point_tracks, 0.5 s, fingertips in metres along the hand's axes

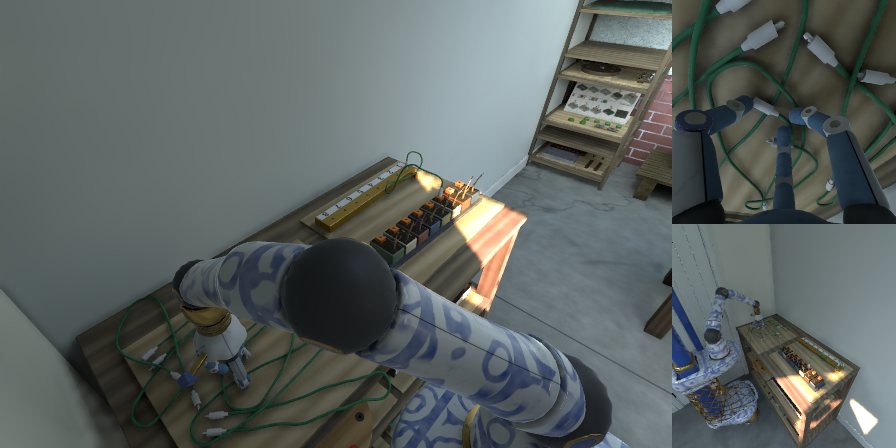R -207 282 716, 1 76 65, -64 -49 59, 36, tips 0 -47 146, 13 8 147, -13 8 147. Base. Camera 1537, -3 -78 -63
0: (217.1, 331.2, 0.638)
1: (237.6, 375.8, 0.699)
2: (224.2, 355.5, 0.732)
3 thumb: (0.000, -0.047, 0.146)
4 index: (0.013, 0.008, 0.147)
5 middle: (-0.013, 0.008, 0.147)
base: (0.000, 0.000, 0.000)

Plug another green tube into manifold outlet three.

0: (218.8, 334.2, 0.640)
1: (238.8, 378.1, 0.702)
2: (225.7, 358.1, 0.734)
3 thumb: (0.000, -0.045, 0.147)
4 index: (0.013, 0.007, 0.146)
